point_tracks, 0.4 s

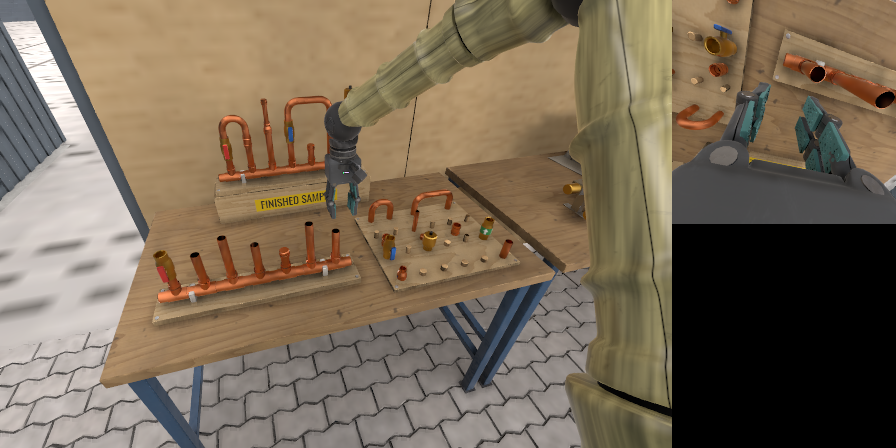R 16 -46 834, 0 80 60, -96 16 -22, 45. Base. Head -14 37. Camera 649, 0 -80 -60
0: (341.6, 165.3, 0.762)
1: (352.4, 204.0, 0.841)
2: (329.1, 207.6, 0.826)
base: (0.000, 0.000, 0.000)
head: (-0.243, 0.644)

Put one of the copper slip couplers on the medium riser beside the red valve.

0: (372.4, 176.5, 0.817)
1: (379.9, 211.8, 0.896)
2: (358.6, 215.3, 0.882)
head: (-0.242, 0.645)
